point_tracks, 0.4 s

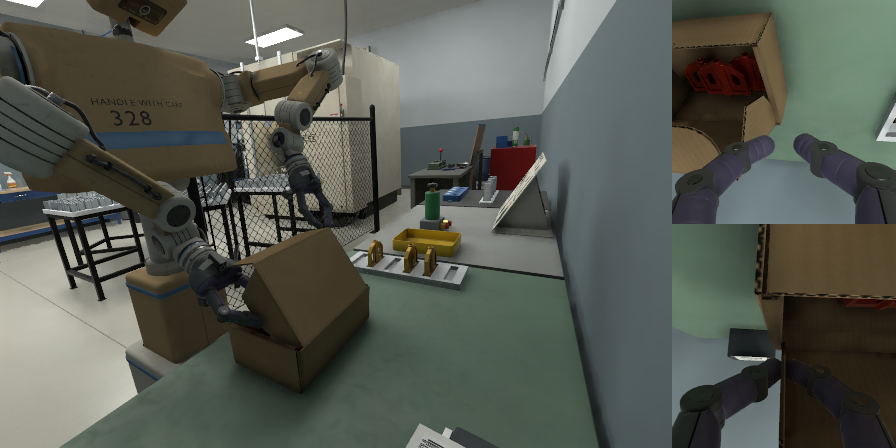R -127 154 499, 76 55 -33, 54 -26 80, 0, tips 0 -8 145, 0 6 146. L -32 -2 722, 40 88 -25, 63 -7 77, 14, tips 0 15 146, 0 -15 147. Base. Camera 377, -8 -96 -26
0: (212.5, 272.3, 0.539)
1: (253.7, 319.6, 0.491)
2: (262.7, 313.4, 0.507)
3: (0.000, -0.008, 0.145)
4: (0.000, 0.006, 0.146)
10: (302.7, 179.6, 0.752)
11: (326.2, 221.6, 0.735)
12: (316.8, 222.6, 0.709)
13: (0.000, 0.015, 0.146)
14: (0.000, -0.015, 0.147)
base: (0.000, 0.000, 0.000)

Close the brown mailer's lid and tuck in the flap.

0: (212.4, 272.8, 0.538)
1: (253.7, 320.3, 0.490)
2: (262.7, 314.0, 0.506)
3: (0.000, 0.004, 0.139)
4: (0.000, -0.010, 0.138)
10: (285.9, 169.7, 0.682)
11: (303.8, 220.0, 0.673)
12: (292.6, 220.2, 0.646)
13: (0.000, 0.016, 0.146)
